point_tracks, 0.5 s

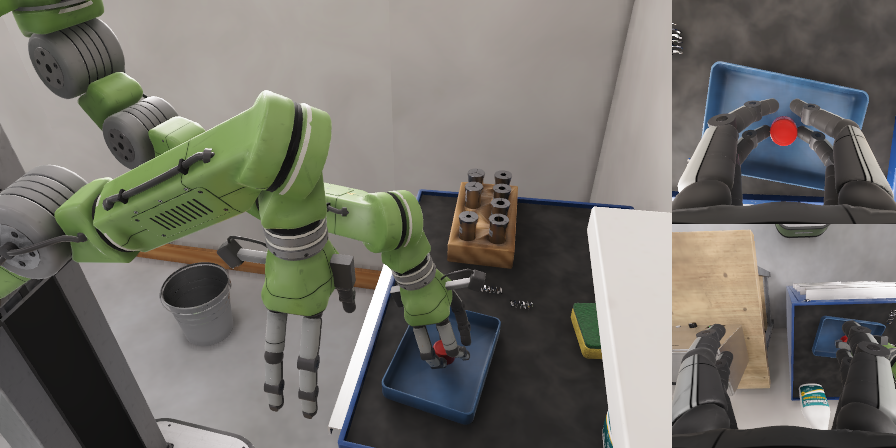R -23 138 593, 9 81 58, 29 -58 76, 126, tips 18 -74 147, 18 74 147, -18 74 147, -18 -74 147. L 183 192 824, 44 78 44, -27 59 -76, 11, tips 18 14 146, 18 -14 145, -18 -23 147, -18 23 147. Camera 695, -9 -81 -58
0: (300.8, 264.0, 0.523)
1: (291.5, 400.0, 0.538)
2: (333.6, 300.5, 0.649)
3: (0.018, -0.074, 0.147)
4: (0.018, 0.074, 0.147)
5: (-0.018, 0.074, 0.147)
6: (-0.018, -0.074, 0.147)
10: (423.8, 290.5, 0.771)
11: (451.1, 353.9, 0.812)
12: (453.1, 338.6, 0.836)
13: (0.018, 0.014, 0.146)
14: (0.018, -0.014, 0.145)
15: (-0.018, -0.023, 0.147)
16: (-0.018, 0.023, 0.147)

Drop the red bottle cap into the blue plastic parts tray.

0: (301.0, 264.1, 0.524)
1: (291.8, 400.0, 0.538)
2: (333.9, 300.6, 0.649)
10: (424.4, 297.2, 0.779)
11: (449.6, 370.9, 0.804)
12: (454.4, 334.9, 0.860)
13: (0.018, 0.035, 0.147)
14: (0.018, -0.035, 0.146)
15: (-0.018, -0.036, 0.147)
16: (-0.018, 0.035, 0.146)
